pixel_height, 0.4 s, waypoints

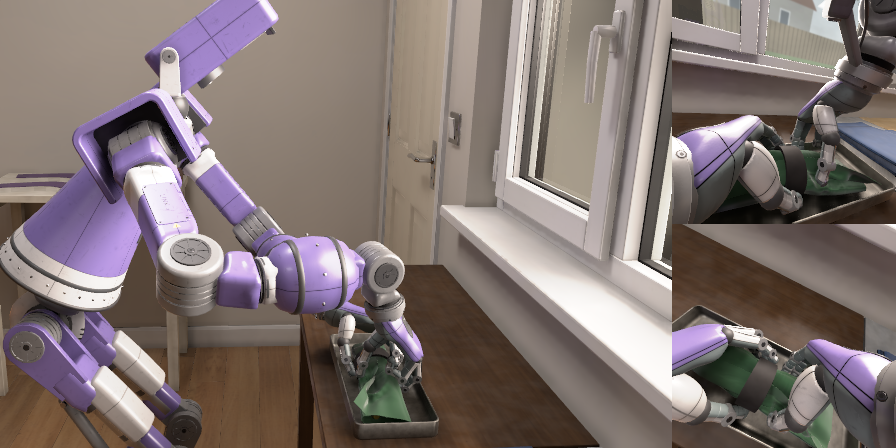R 92 546 1080, -40 91 13, 91 39 10, 50, tips 15 14 124, 24 80 125, 6 80 125, -10 41 65. L 83 543 1123, 20 70 -68, -98 17 -11, 62, tips 15 -10 124, 21 -87 125, 4 -86 125, -13 -80 122. Base. Camera 584, 1 25 97, 100 -3 0

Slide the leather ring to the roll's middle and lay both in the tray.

R381361077501500498502t500498500i500501500m500501500r500500502 L371365041500500500485t501480498i500512499m501506500r500500500 B500500500
